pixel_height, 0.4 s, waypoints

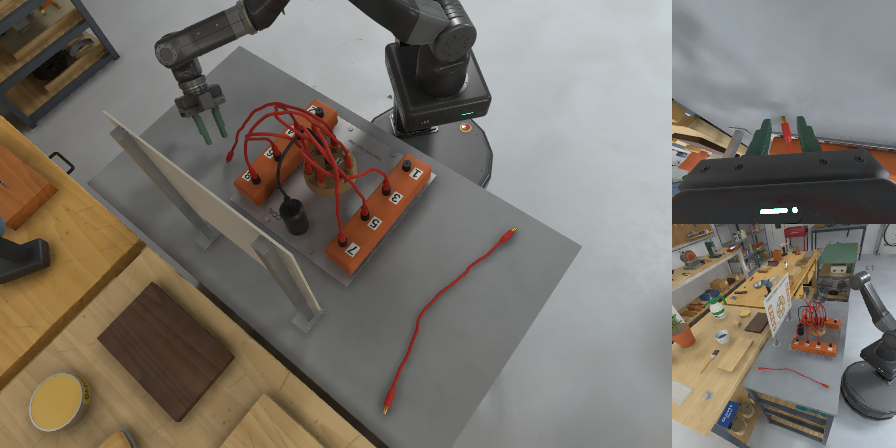R -406 933 702, 20 79 -58, 73 27 63, 36. Base. Camera 981, -9 90 42, 100 10 0

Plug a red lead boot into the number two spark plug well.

R228152033479497507500
